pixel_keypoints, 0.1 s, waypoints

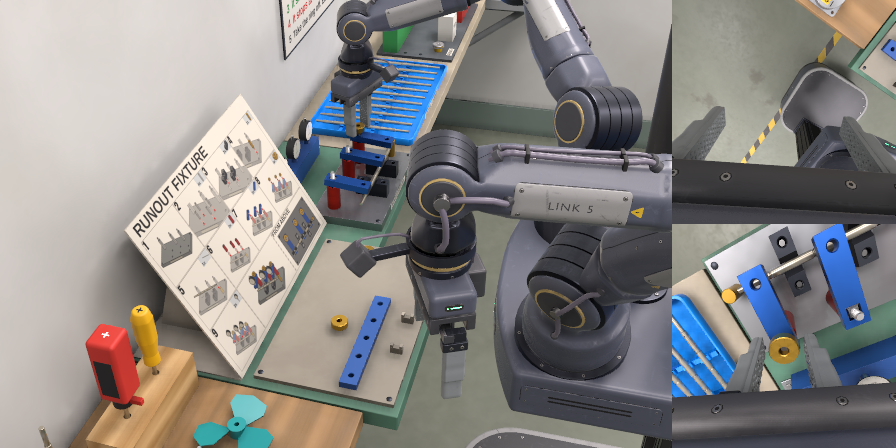R 45 -201 1736, 5 80 60, -61 49 -62, 37. L 110 134 930, 4 80 59, -15 -58 80, 110. Base. Camera 1775, -4 -80 -59

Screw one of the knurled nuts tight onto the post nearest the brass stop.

R519273500523348494519356506 L602556499586624499614748500 B500500500
